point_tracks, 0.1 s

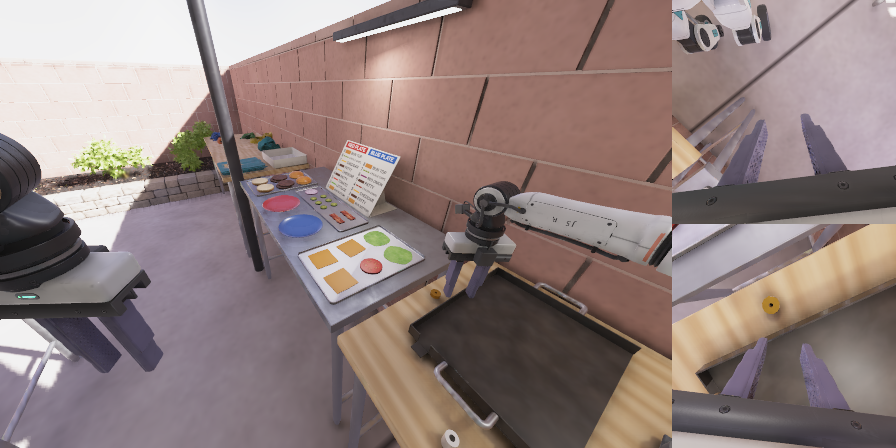R 315 172 573, 0 86 51, 100 2 -4, 46. L -278 181 301, 0 85 53, -100 1 -3, 47. Base. Camera 1377, 0 -85 -52
0: (473.1, 253.1, 0.512)
1: (445.2, 289.7, 0.575)
2: (471.4, 290.6, 0.572)
10: (73.8, 297.4, 0.238)
11: (102.9, 358.3, 0.301)
12: (153.6, 356.7, 0.302)
base: (0.000, 0.000, 0.000)

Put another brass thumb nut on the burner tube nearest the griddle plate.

0: (454.3, 246.1, 0.544)
1: (429.9, 281.7, 0.606)
2: (454.0, 281.5, 0.607)
10: (73.7, 297.5, 0.238)
11: (102.9, 358.3, 0.301)
12: (153.6, 356.7, 0.303)
